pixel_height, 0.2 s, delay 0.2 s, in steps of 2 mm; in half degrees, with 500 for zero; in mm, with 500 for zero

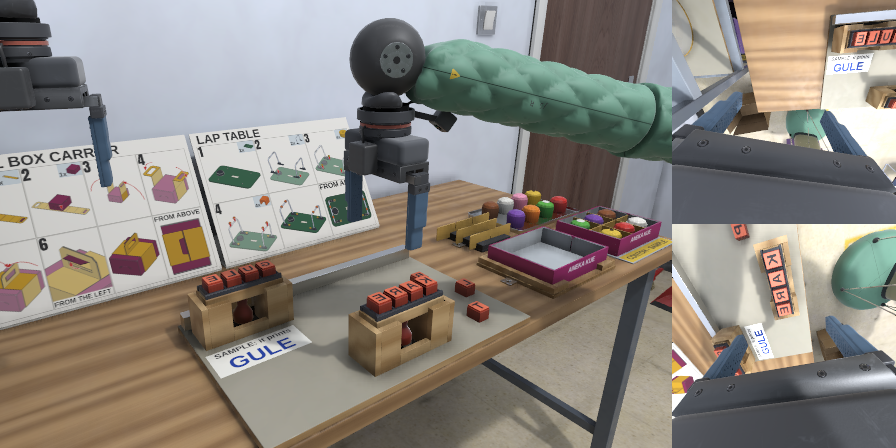R 59 225 595, 0 100 1, 57 1 -82, 110. L -309 131 489, 0 100 0, 95 0 30, 110. Camera 1227, 0 35 94, 100 1 0

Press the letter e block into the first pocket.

R381225500500500500501 L041178548
